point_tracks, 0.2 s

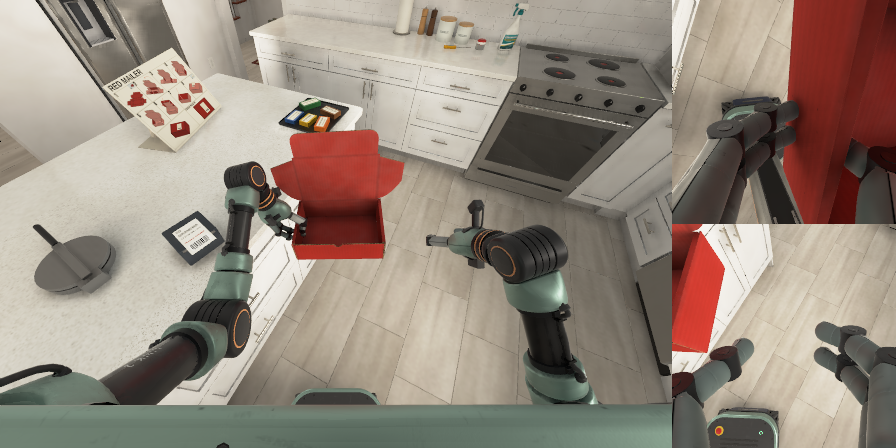R 263 32 593, -5 -5 100, 100 -6 4, 49, tips 0 -33 145, 12 33 147, -12 33 147. L -125 31 742, 36 58 73, 93 -21 -29, 5, tips 0 26 144, 12 4 145, -12 4 145. Base. Head 0 52. Camera 668, 0 -62 -79
0: (475.4, 242.6, 0.473)
1: (430.6, 237.2, 0.592)
2: (458.7, 235.5, 0.595)
3: (0.000, -0.033, 0.145)
4: (0.012, 0.033, 0.147)
5: (-0.012, 0.033, 0.147)
10: (271.7, 208.5, 0.654)
11: (297.2, 232.6, 0.738)
12: (289.9, 234.2, 0.746)
13: (0.000, 0.026, 0.144)
14: (0.012, 0.004, 0.145)
15: (-0.012, 0.004, 0.145)
base: (0.000, 0.000, 0.000)
head: (-0.001, 0.906)

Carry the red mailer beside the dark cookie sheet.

0: (475.1, 242.4, 0.474)
1: (430.4, 237.1, 0.592)
2: (458.5, 235.3, 0.595)
3: (0.000, -0.034, 0.145)
4: (0.012, 0.032, 0.147)
5: (-0.012, 0.032, 0.146)
10: (271.5, 208.5, 0.654)
11: (296.4, 232.7, 0.739)
12: (290.6, 234.0, 0.745)
13: (0.000, 0.005, 0.137)
14: (0.012, 0.019, 0.136)
15: (-0.012, 0.018, 0.137)
base: (0.043, -0.018, 0.030)
